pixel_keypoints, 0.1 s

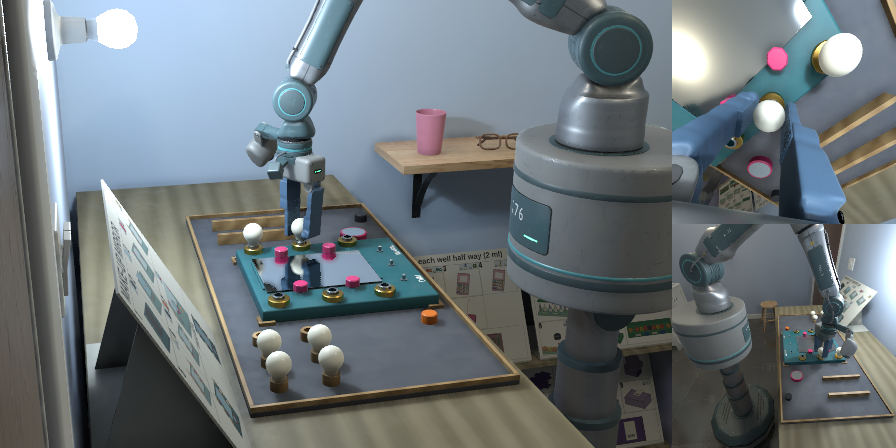R -78 9 1749, -2 94 33, -72 -24 65, 33. Base. Camera 663, 1 -94 -34

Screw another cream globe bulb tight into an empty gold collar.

R461415502466513501457500505 B500500500
